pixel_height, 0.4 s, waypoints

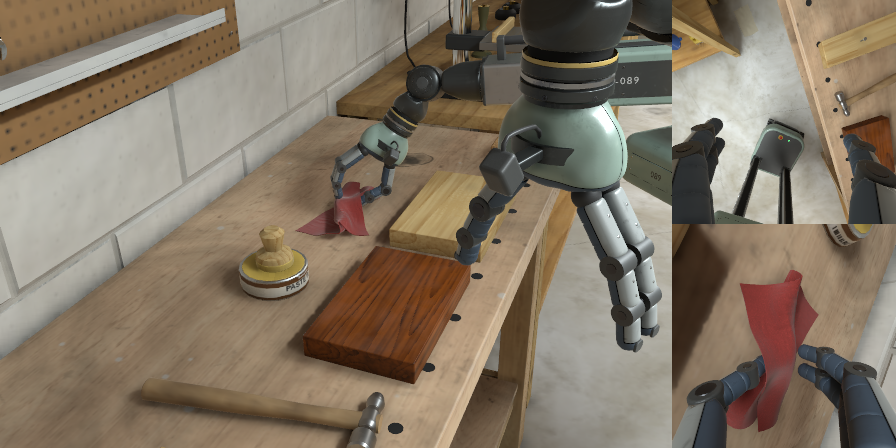R -2 572 1187, -58 81 -7, -81 -58 -10, 30, tips 0 -24 146, 12 23 147, -12 23 147. L 143 300 454, 0 100 0, -67 0 75, 126, tips 0 75 145, 12 -74 147, -12 -74 147. Camera 615, -2 47 88, 100 5 0

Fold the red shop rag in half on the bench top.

R352194042500500500484t500508500i500492500m500491500 L544282316
